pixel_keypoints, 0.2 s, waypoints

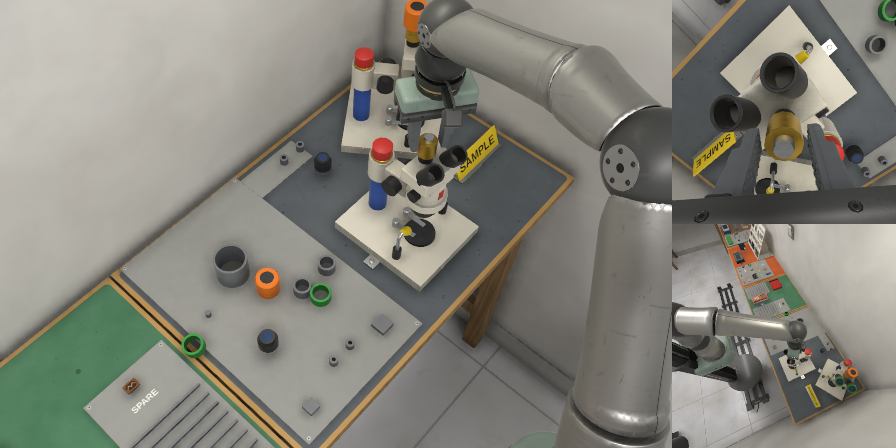R 142 -129 1125, -1 56 83, -98 16 -11, 36. Base. Camera 1118, 1 -56 -83

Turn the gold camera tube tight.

R600291500608369501573378500 B500500500
